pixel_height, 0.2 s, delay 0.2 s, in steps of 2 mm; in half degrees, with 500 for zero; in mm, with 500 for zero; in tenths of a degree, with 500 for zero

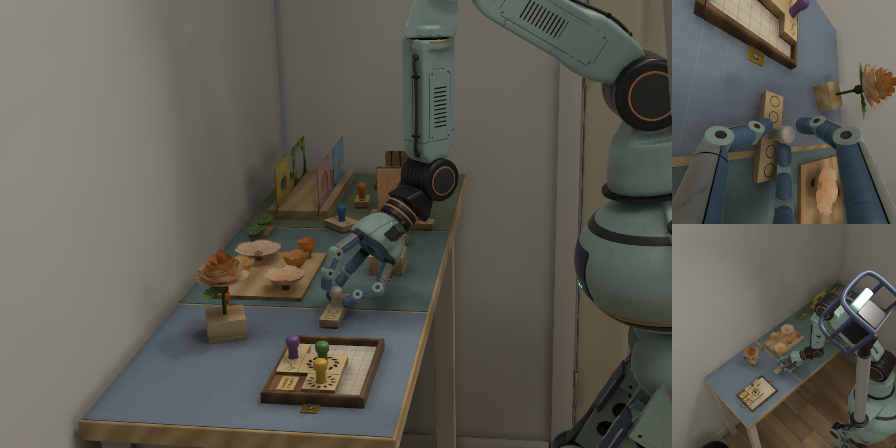R -26 660 1635, -64 62 -46, -75 -39 53, 31, tips 0 -23 147, 21 12 147, -21 12 147. Base. Camera 1502, -1 32 95, 100 4 0

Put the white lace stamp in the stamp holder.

R336290421500500500482t500510500i493496500m508495500 B500500500
